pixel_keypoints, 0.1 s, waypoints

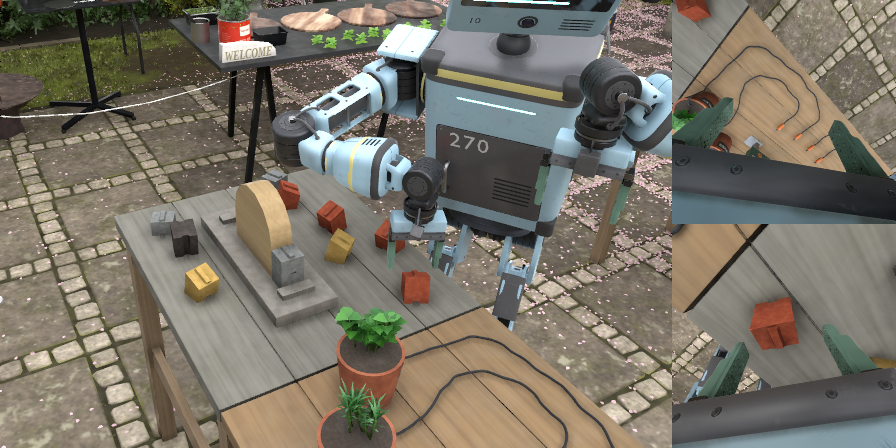R 167 83 1414, -3 83 55, -100 0 -7, 86. L 398 -30 1078, -4 83 55, 89 27 -36, 110. Base. Camera 1771, 3 -84 -55

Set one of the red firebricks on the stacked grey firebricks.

R585487503603556502556556503 L756373500778486500698455500 B500500500
